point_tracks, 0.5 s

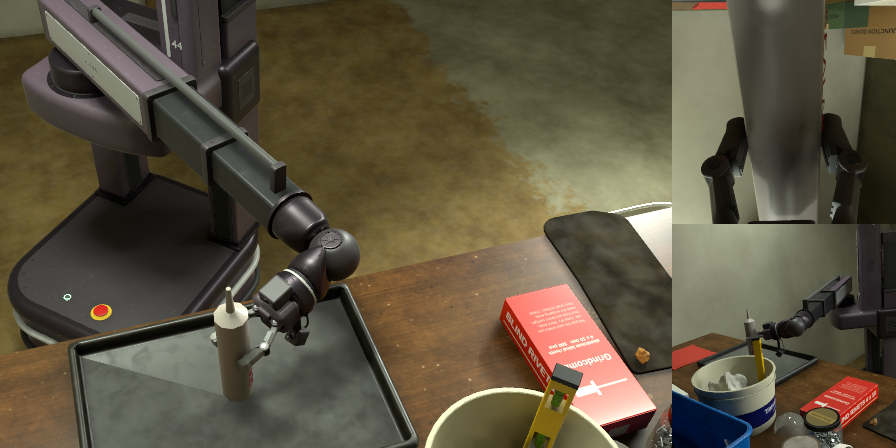R -135 164 1040, -68 62 -39, 73 50 -48, 43. Camera 963, 5 -72 -69
0: (295.5, 289.0, 1.086)
1: (215.1, 335.5, 1.055)
2: (247.2, 363.1, 1.025)

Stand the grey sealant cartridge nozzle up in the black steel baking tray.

0: (295.5, 297.4, 1.101)
1: (218.2, 344.9, 1.065)
2: (245.1, 368.2, 1.040)
